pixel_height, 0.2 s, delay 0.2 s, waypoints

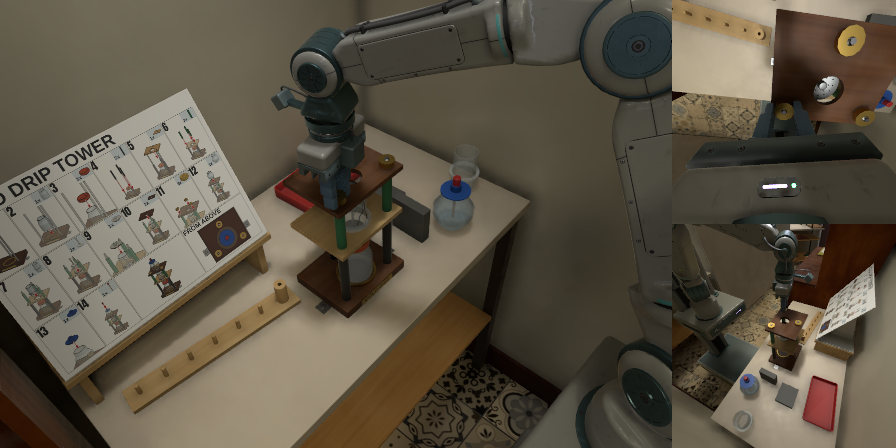R -37 559 627, 0 100 0, 53 0 85, 27. Camera 844, -5 70 71, 100 7 0

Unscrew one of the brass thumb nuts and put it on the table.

R336193285500495500473
